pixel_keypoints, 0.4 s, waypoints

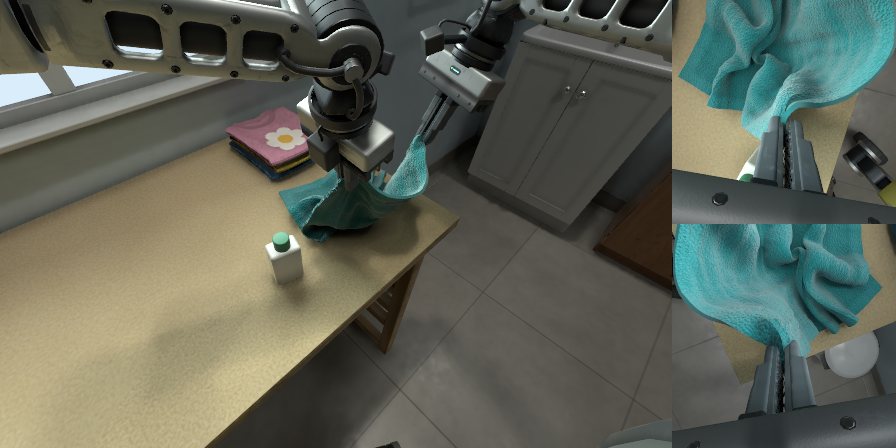R 153 -152 521, -32 66 68, -55 -71 44, 4. L 17 -65 443, 7 42 91, 69 63 -35, 4. Base. Head -12 48. Camera 462, 0 -67 -74

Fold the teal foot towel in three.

R641154373595294402586284398 L475212346494353387485340387 B500500500
